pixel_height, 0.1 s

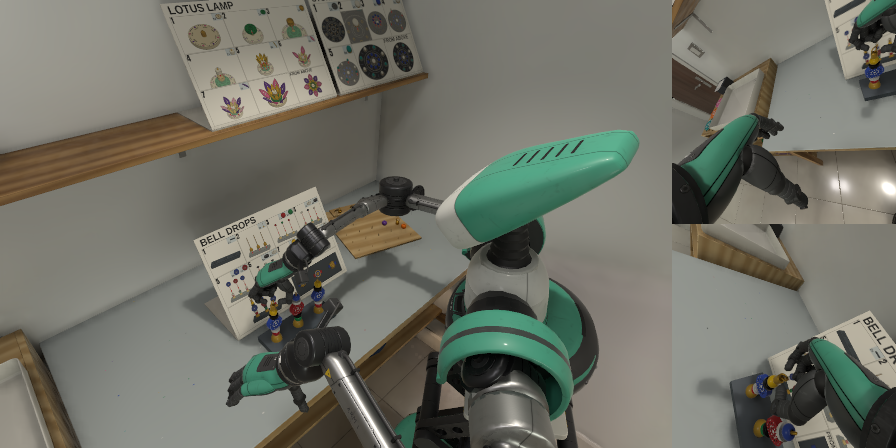R -159 738 719, -1 100 0, -100 -1 1, 13, tips 18 27 106, 17 67 107, 6 44 74, -10 40 66, -22 39 59. L -112 652 411, 1 100 -1, 95 -1 -31, 96, tips 15 12 123, 21 -106 124, 4 -106 125, -13 -107 122, -28 -104 102. Base. Camera 883, 0 56 83, 100 0 0

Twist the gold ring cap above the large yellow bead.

R272305139500500500501t500500500i500500500m500500500r500500499l500500500 L272396231
